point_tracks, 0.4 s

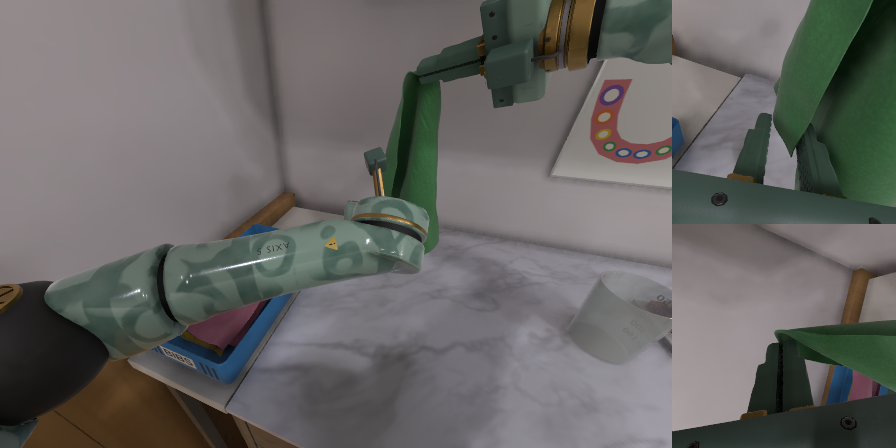R 122 -201 322, -69 -16 70, 53 54 65, 2. L 85 -21 455, 16 -17 97, 98 10 -15, 23. Base. Head -25 32. Camera 424, 0 -85 -53
0: (548.4, 34.5, 0.237)
1: (426.2, 60.9, 0.314)
2: (431.0, 76.7, 0.329)
10: (382.6, 222.2, 0.339)
11: (392.8, 212.4, 0.452)
12: (369.3, 210.3, 0.459)
base: (0.000, 0.000, 0.000)
head: (-0.437, 0.558)

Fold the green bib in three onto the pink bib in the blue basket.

0: (548.6, 34.4, 0.237)
1: (426.1, 60.2, 0.314)
2: (431.2, 77.1, 0.329)
10: (383.0, 222.2, 0.339)
11: (390.8, 212.2, 0.453)
12: (371.8, 210.5, 0.458)
